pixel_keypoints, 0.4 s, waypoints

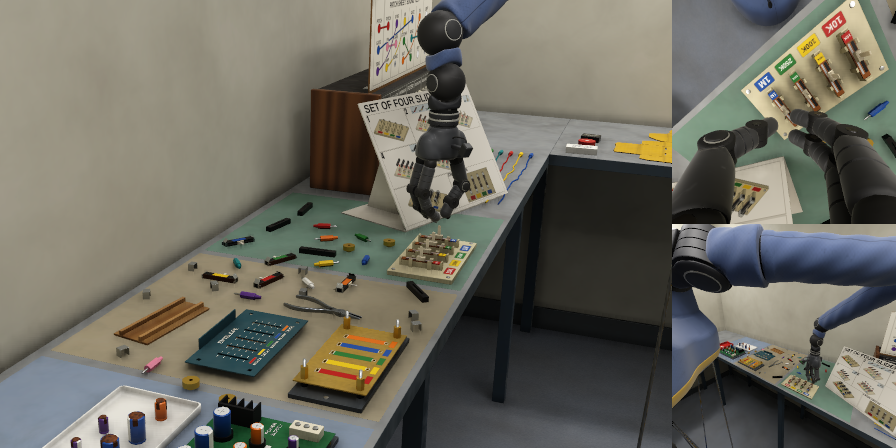R 211 -30 1764, -2 95 31, -88 13 -45, 14, tips 0 -19 177, 15 17 178, -15 17 178. Base. Camera 1465, 2 -95 -32

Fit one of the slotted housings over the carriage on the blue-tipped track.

R604390500609473500593477499t500500500i500500500m500500500 B500500500
